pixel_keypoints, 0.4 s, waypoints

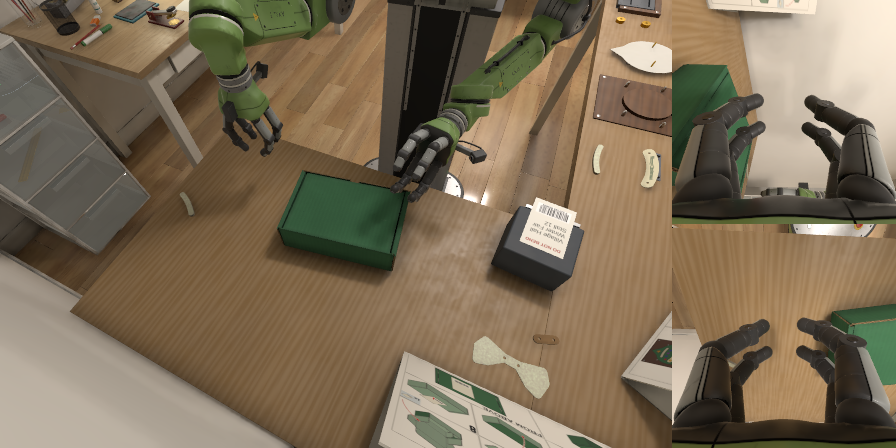R -169 -177 754, 6 52 85, 92 29 -25, 30, tips 18 -23 146, 18 23 147, -18 23 146, -18 -23 146. L 125 -76 617, -60 70 -39, -6 -52 -85, 45, tips 18 30 147, 18 -31 147, -18 -30 147, -18 31 147. Base. Camera 1463, -6 -52 -85

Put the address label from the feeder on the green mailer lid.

R406308499413372499433380499t500500500i500500500m500500500r500500500 L602373500573415496568452503t500500500i500500500m500500500r500500500 B446592519
